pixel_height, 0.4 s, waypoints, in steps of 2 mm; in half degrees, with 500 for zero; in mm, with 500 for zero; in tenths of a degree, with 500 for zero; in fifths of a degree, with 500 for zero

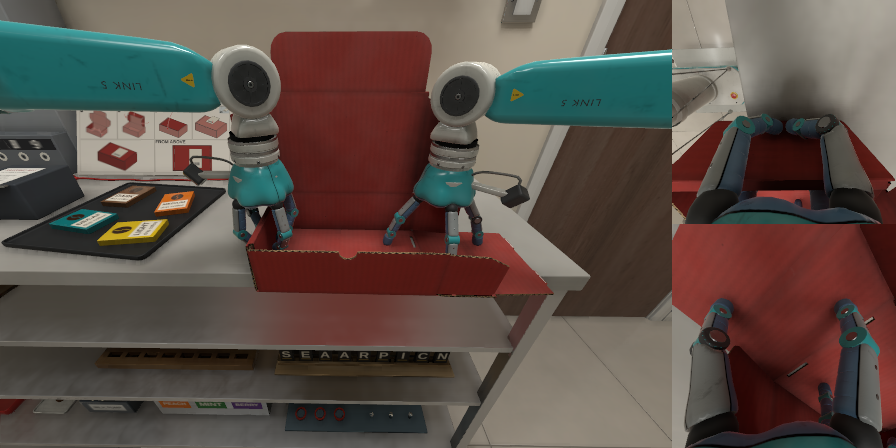R 158 243 350, 0 100 0, -100 0 0, 126, tips 0 -73 123, 73 0 123, 0 73 123, -73 0 123. L -101 230 327, 1 100 1, -69 0 73, 18, tips 0 12 119, 11 0 119, 0 -19 120, -16 0 120. Base. Head 0 32. Camera 1055, 0 52 85, 100 0 0

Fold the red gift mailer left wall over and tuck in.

R431245400500500500491t500507503i495500502m500493503r501500500 L268235417499499501519t500514504i514500505m500494503r488500504 B500500500
